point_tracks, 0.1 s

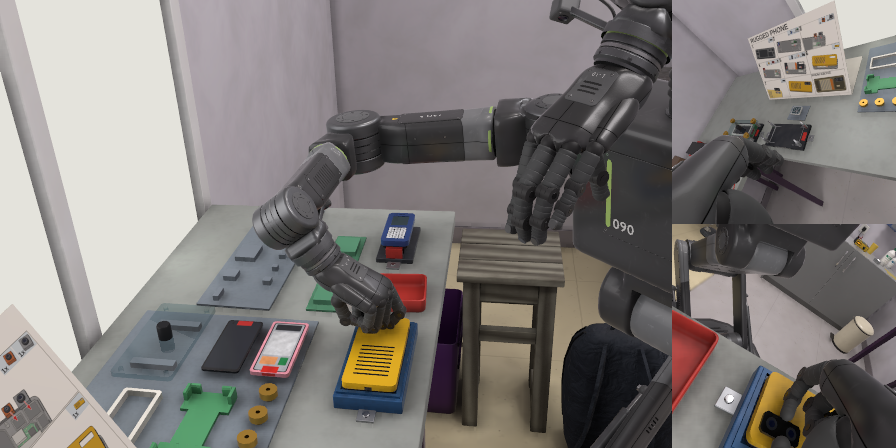R 51 160 1081, 9 86 50, 95 7 -29, 6, tips 18 32 105, 21 61 107, 7 45 63, -10 43 56, -22 41 51. L 222 -17 712, 7 89 45, 84 -30 46, 96, tips 15 12 123, 21 -106 124, 4 -106 125, -13 -107 122, -28 -104 102. Base. Camera 660, -7 -89 -45
0: (363.7, 262.7, 1.021)
1: (360.8, 328.9, 1.085)
2: (378.0, 330.9, 1.077)
3: (0.018, 0.032, 0.105)
4: (0.021, 0.061, 0.107)
5: (0.007, 0.045, 0.063)
6: (-0.010, 0.043, 0.056)
7: (-0.022, 0.041, 0.051)
10: (568.8, 86.5, 0.658)
11: (599.3, 189.1, 0.738)
12: (517.6, 223.0, 0.685)
13: (0.015, 0.012, 0.123)
14: (0.021, -0.106, 0.124)
15: (0.004, -0.106, 0.125)
16: (-0.013, -0.107, 0.122)
17: (-0.028, -0.104, 0.102)
base: (0.000, 0.000, 0.000)

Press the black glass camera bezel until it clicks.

0: (363.7, 261.2, 1.020)
1: (362.9, 327.7, 1.082)
2: (375.9, 329.2, 1.077)
3: (0.019, 0.044, 0.100)
4: (0.021, 0.048, 0.101)
6: (-0.010, 0.044, 0.056)
10: (567.4, 86.2, 0.658)
11: (598.1, 188.9, 0.738)
12: (516.3, 222.8, 0.685)
